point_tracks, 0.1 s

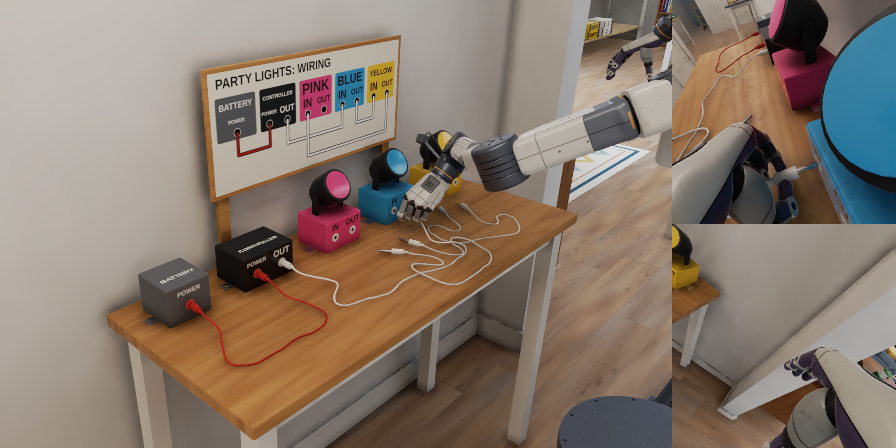R 844 -417 1854, -1 90 43, -74 -29 60, 96, tips 15 -12 123, 21 106 124, 4 106 125, -13 107 122, -28 104 102. L 181 -12 1653, -27 73 62, 64 -35 69, 2, tips 18 -34 106, 19 -58 107, 7 -45 62, -10 -43 56, -22 -42 50. Base. Camera 1519, 1 -90 -43
0: (637.8, 34.7, 1.803)
1: (650.1, 80.9, 1.819)
2: (608.9, 74.7, 1.889)
3: (0.015, -0.012, 0.123)
4: (0.021, 0.106, 0.124)
5: (0.004, 0.106, 0.125)
6: (-0.013, 0.107, 0.122)
7: (-0.028, 0.104, 0.102)
10: (422.4, 182.0, 1.578)
11: (408.3, 216.8, 1.661)
12: (403.4, 219.8, 1.646)
13: (0.018, -0.034, 0.106)
14: (0.019, -0.058, 0.107)
15: (0.007, -0.045, 0.062)
16: (-0.010, -0.043, 0.056)
17: (-0.022, -0.042, 0.050)
base: (0.000, 0.000, 0.000)

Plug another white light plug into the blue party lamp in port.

10: (421.2, 181.8, 1.581)
11: (406.9, 216.8, 1.662)
12: (402.5, 219.5, 1.648)
13: (0.018, -0.038, 0.104)
14: (0.020, -0.052, 0.104)
15: (0.007, -0.045, 0.063)
17: (-0.021, -0.042, 0.051)
